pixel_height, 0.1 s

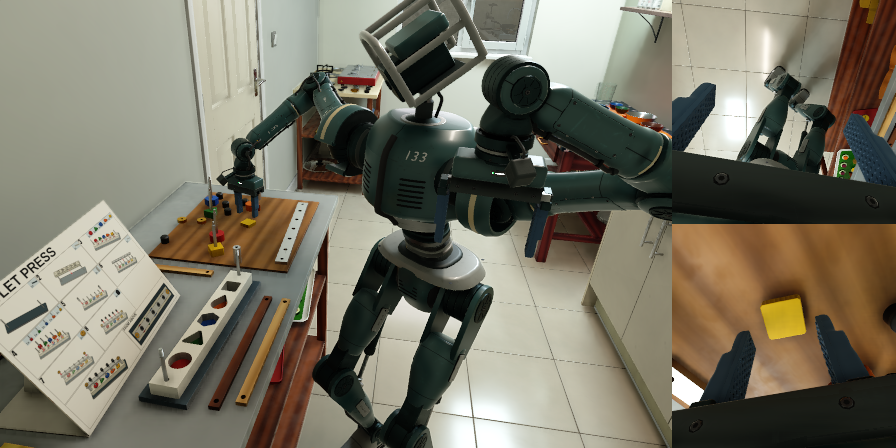R -271 682 1371, 1 100 -1, -87 1 50, 53. L 213 316 564, 0 100 0, -96 0 29, 110. Base. Camera 740, 1 47 88, 100 -3 0

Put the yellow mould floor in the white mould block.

R246211054500500500500 L483239424 B500500500
